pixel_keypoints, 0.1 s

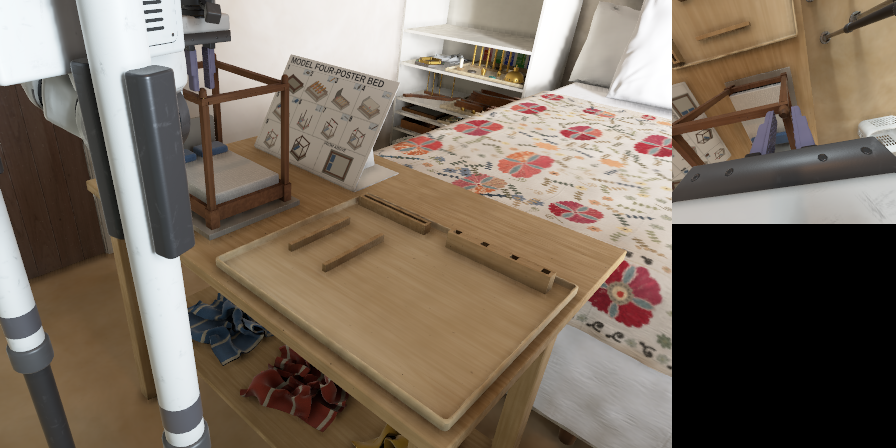R -253 -266 945, -5 87 49, -70 32 -64, 22. Base. Camera 571, 5 -87 -49

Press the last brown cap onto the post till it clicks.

R360179495375279495356284495
